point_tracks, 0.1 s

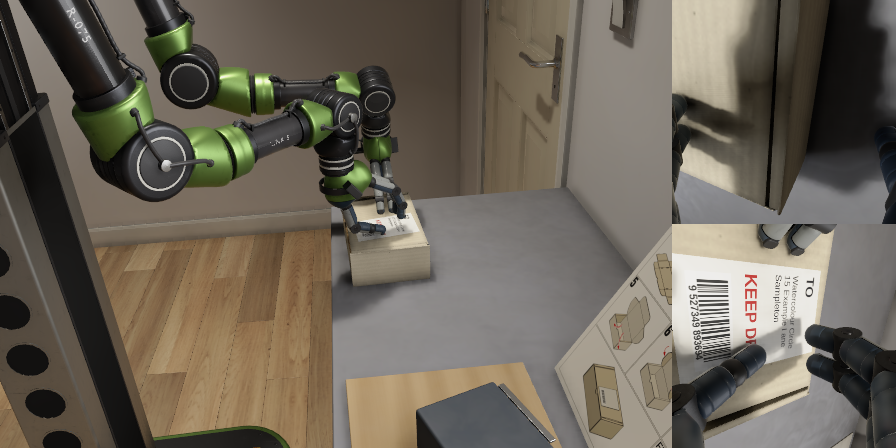R 94 -8 1157, 66 55 51, 69 -72 -12, 27, tips 0 -21 145, 12 23 147, -12 23 146. L 97 -43 1310, 11 99 11, -1 -11 99, 126, tips 0 75 145, 12 -75 147, -12 -75 146. Base. Camera 1423, -9 -88 -47
0: (343.6, 180.1, 1.095)
1: (377.4, 227.7, 1.159)
2: (395.5, 209.0, 1.154)
3: (0.000, -0.021, 0.145)
4: (0.012, 0.023, 0.147)
5: (-0.012, 0.023, 0.146)
10: (376.1, 144.3, 1.296)
11: (379.2, 199.6, 1.382)
12: (385.2, 205.3, 1.237)
13: (0.000, 0.075, 0.145)
14: (0.012, -0.075, 0.147)
15: (-0.012, -0.075, 0.146)
base: (0.000, 0.000, 0.000)

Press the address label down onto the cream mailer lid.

0: (324.7, 183.1, 1.090)
1: (355.2, 234.8, 1.156)
2: (380.8, 208.3, 1.150)
3: (0.000, -0.041, 0.148)
10: (376.2, 148.2, 1.295)
11: (378.5, 201.9, 1.382)
12: (384.9, 210.5, 1.246)
14: (0.012, -0.058, 0.152)
15: (-0.012, -0.057, 0.151)
